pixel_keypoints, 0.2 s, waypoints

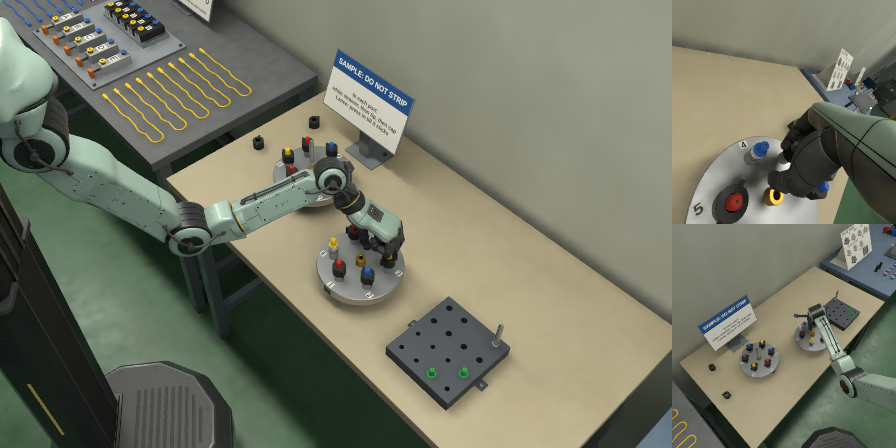R 110 59 1736, 0 66 75, 95 24 -21, 26, tips 20 24 149, 21 85 149, 8 53 89, -13 48 80. Base. Camera 2328, 0 -66 -75

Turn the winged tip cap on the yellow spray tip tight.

R547505484534548486556557485t500500500i498506501m500500500r500500499 B500500500
